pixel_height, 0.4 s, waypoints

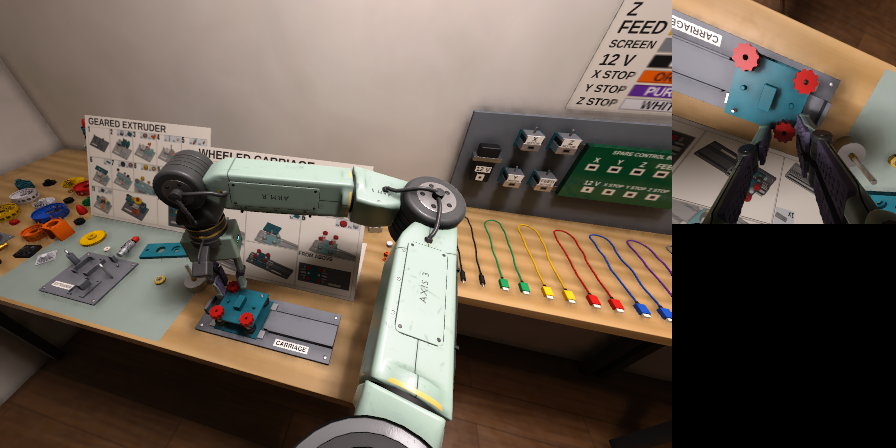R -218 448 334, 0 100 0, -99 0 -12, 29. Base. Camera 524, 0 65 76, 100 0 0

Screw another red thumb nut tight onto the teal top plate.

R230281075500393500500 B500500500
